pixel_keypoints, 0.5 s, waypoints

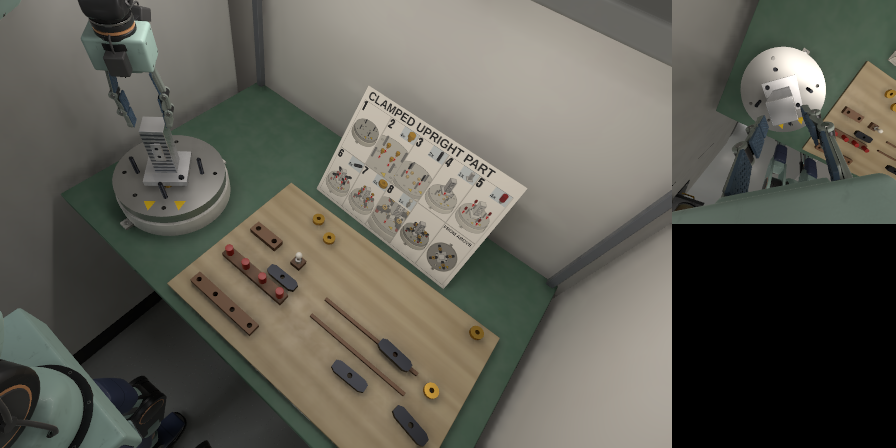R -378 -218 767, -12 54 83, 99 -1 15, 60. Base. Camera 821, 12 -54 -83

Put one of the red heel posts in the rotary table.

R316328475312399478354400478
